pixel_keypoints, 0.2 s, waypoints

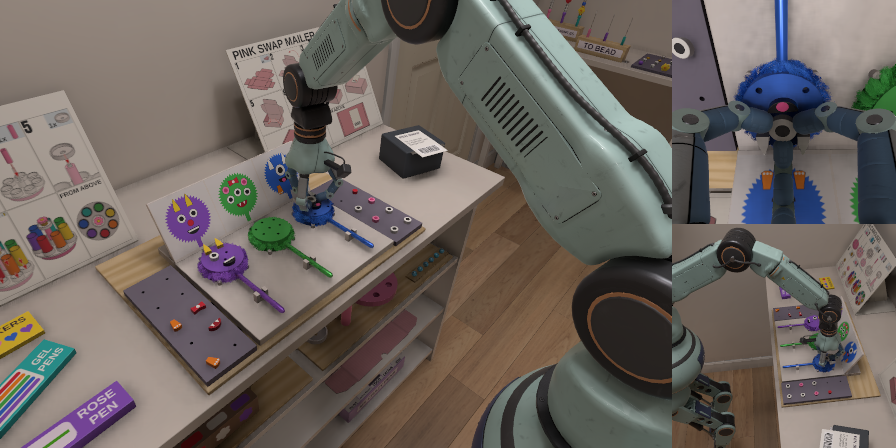R -54 -45 942, -4 79 61, -96 15 -24, 20, tips 0 -19 132, 15 9 132, -15 8 132. Base. Camera 606, 4 -78 -62

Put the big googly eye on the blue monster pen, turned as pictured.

R473391500480465499468468502t500502499i497498498m503499498 B500500500
